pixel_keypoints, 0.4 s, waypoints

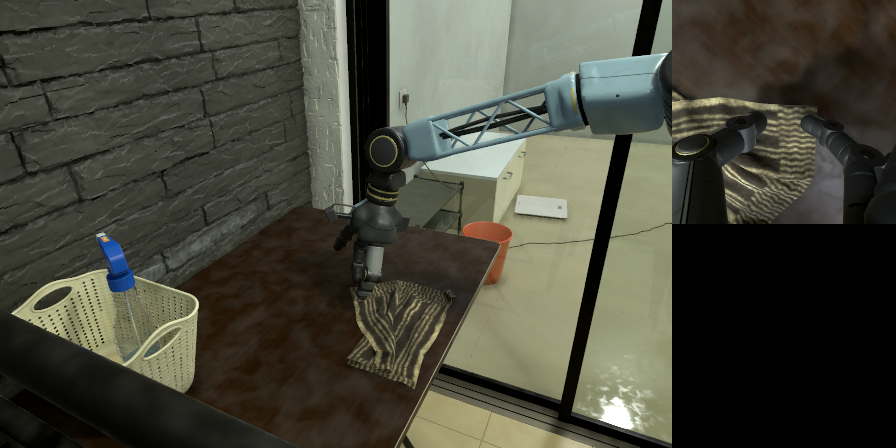R 50 114 981, -20 90 38, -14 -41 90, 36, tips 0 -31 176, 30 125 157, 0 29 178, -30 124 157. Camera 1299, -5 -90 -43

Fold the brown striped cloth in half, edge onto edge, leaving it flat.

R537518510526608508521584513t500500500i500500500m500501500r500500501
